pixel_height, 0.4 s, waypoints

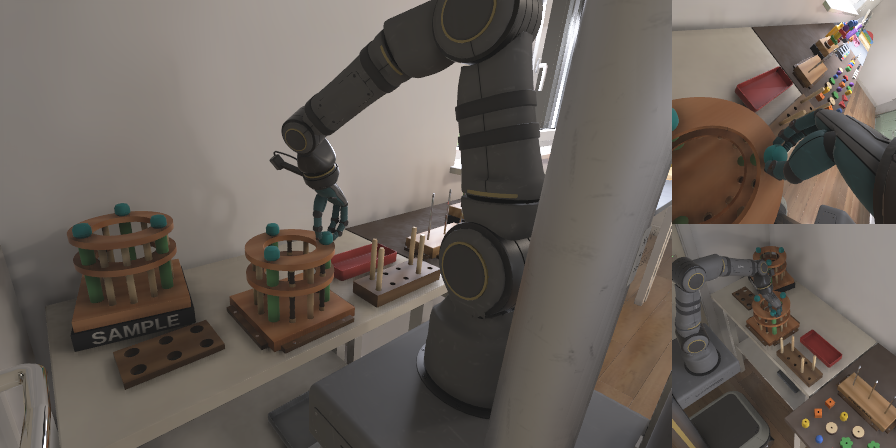R -12 270 682, -15 98 -15, 70 21 68, 20, tips 14 22 104, 20 54 105, 6 56 105. Base. Camera 442, 1 34 94, 100 -3 0

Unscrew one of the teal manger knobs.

R325233171500382500485t501514496i499493498m500494498 B500500500
